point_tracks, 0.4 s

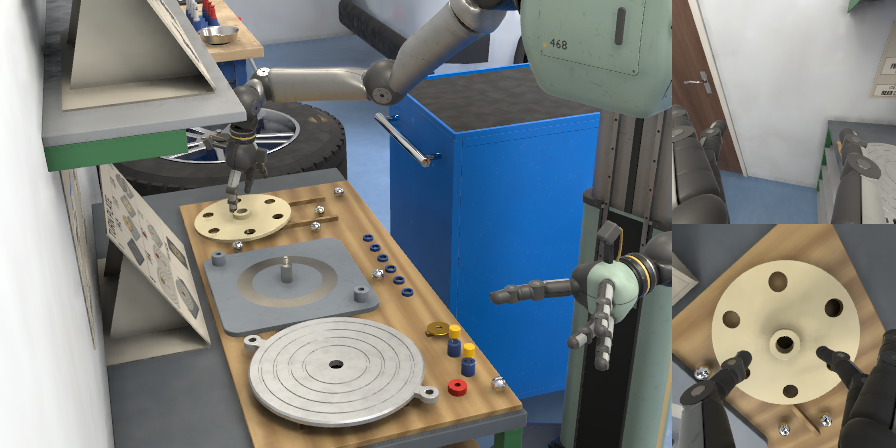R -223 -66 2004, -9 86 51, 27 -47 84, 75, tips 0 -47 145, 23 103 129, 0 45 146, -23 103 129. L 259 119 1096, -88 30 -37, -46 -29 84, 126, tips 0 76 145, 23 -102 129, 0 -74 147, -23 -102 129. Base. Camera 916, -4 -89 -45
0: (241.3, 148.7, 1.943)
1: (232.2, 204.1, 1.964)
2: (246.9, 186.1, 2.044)
3: (0.000, -0.047, 0.145)
4: (0.023, 0.103, 0.129)
5: (0.000, 0.045, 0.146)
6: (-0.023, 0.103, 0.129)
10: (608.7, 285.3, 1.141)
11: (502.1, 295.8, 1.158)
12: (577.1, 339.1, 1.034)
13: (0.000, 0.076, 0.145)
14: (0.023, -0.102, 0.129)
15: (0.000, -0.074, 0.147)
16: (-0.023, -0.102, 0.129)
base: (0.000, 0.000, 0.000)

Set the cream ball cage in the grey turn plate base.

0: (242.7, 160.8, 1.958)
1: (235.1, 213.8, 1.987)
2: (246.9, 199.0, 2.051)
3: (0.000, -0.037, 0.145)
4: (0.023, 0.103, 0.128)
5: (0.000, 0.034, 0.146)
6: (-0.023, 0.103, 0.128)
10: (608.5, 285.4, 1.141)
11: (501.9, 295.9, 1.158)
12: (576.9, 339.2, 1.034)
